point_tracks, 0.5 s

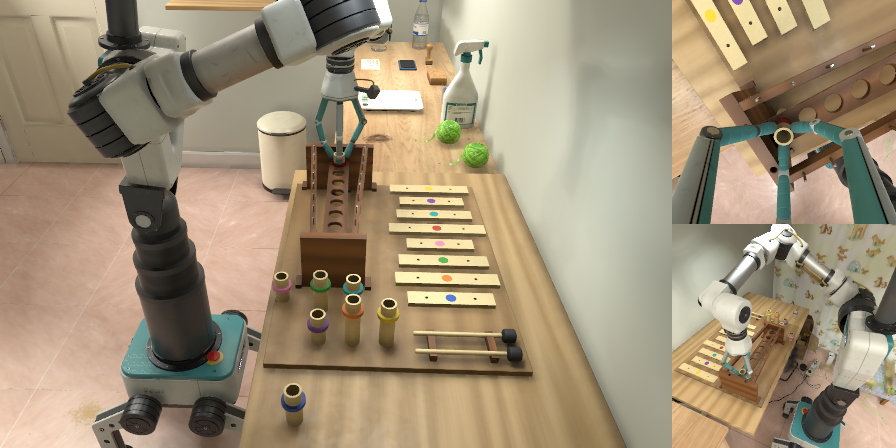R 7 -158 1238, -1 83 56, -87 27 -41, 21, tips 0 -18 199, 14 8 199, -15 8 200. Base. Camera 699, 0 -82 -57
0: (338.8, 106.0, 1.170)
1: (345.8, 153.1, 1.246)
2: (330.4, 157.0, 1.229)
3: (0.000, -0.018, 0.199)
4: (0.014, 0.008, 0.199)
5: (-0.015, 0.008, 0.200)
base: (0.000, 0.000, 0.000)

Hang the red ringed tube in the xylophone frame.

0: (340.1, 94.2, 1.107)
1: (349.2, 144.2, 1.185)
2: (329.5, 148.9, 1.165)
3: (0.000, -0.022, 0.198)
4: (0.019, 0.010, 0.199)
5: (-0.019, 0.010, 0.200)
